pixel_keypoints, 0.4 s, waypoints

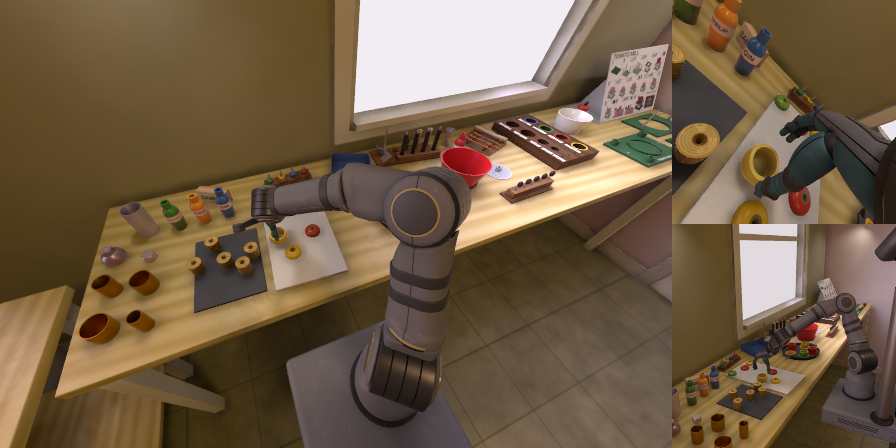R -172 7 706, 0 65 76, -23 -74 64, 65, tips 12 0 105, 20 78 105, 6 78 105. Base. Camera 614, 0 -65 -76

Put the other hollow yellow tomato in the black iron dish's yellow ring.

R433471542443533534440496539t500500500i500500500m500500500 B500500500
